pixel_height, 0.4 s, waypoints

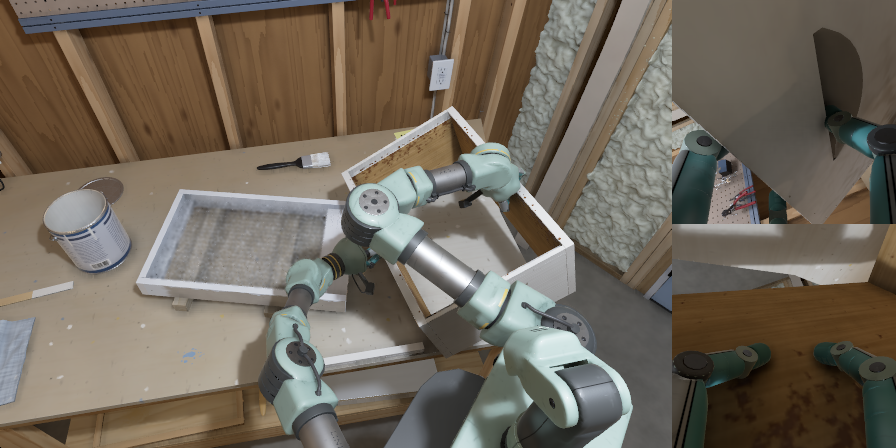R 387 791 797, 43 76 49, -3 -54 84, 29, tips 0 -21 144, 24 24 148, -10 5 139. L 89 876 718, 77 16 62, -3 98 -21, 75, tips 0 41 150, 18 -12 147, -59 -43 146. Camera 1080, -3 75 66, 100 3 0

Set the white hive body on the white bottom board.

R505181311502499499486t500507497i493502498m515494488 L385231229500500498484t500477495i495506499m504512502
